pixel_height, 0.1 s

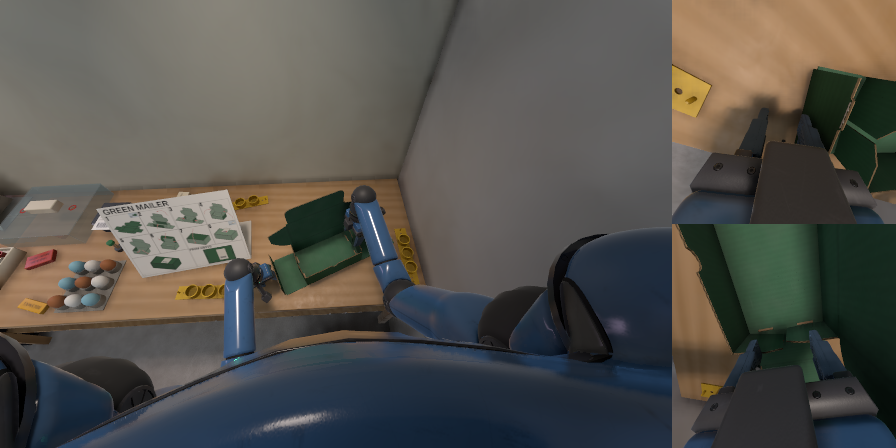R 67 778 432, -9 99 -7, -44 2 90, 70. L -255 837 272, 11 97 20, 89 -19 43, 43. Base. Camera 868, 0 85 53, 100 0 0

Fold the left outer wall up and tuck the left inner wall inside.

R352236078497500499501 L269275052506499496501
